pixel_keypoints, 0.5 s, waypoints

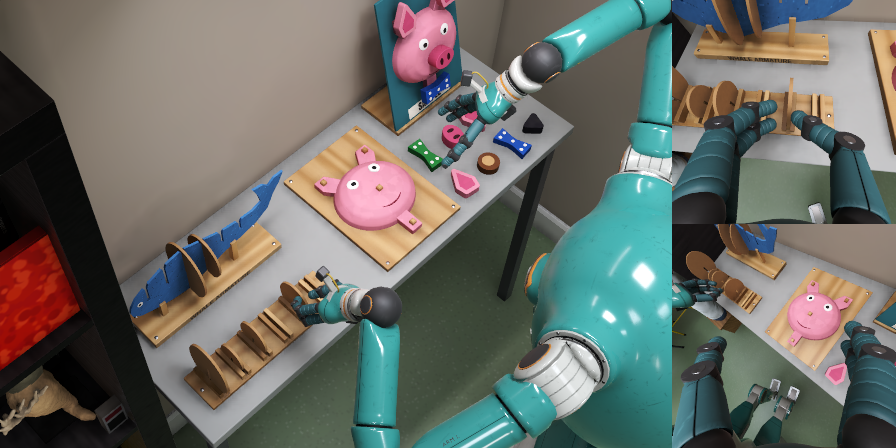R 217 -169 1912, -65 51 56, 8 -69 72, 126, tips 0 -75 146, 12 74 147, -12 74 147. L -53 146 1906, -56 1 83, 67 -58 46, 15, tips 0 16 145, 12 -15 146, -12 -16 147. Base. Camera 1778, 0 -56 -83

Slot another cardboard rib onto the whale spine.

R656314500611404500611334500 L503617518476602518461621516t500500500i500500500m500500500 B500500500
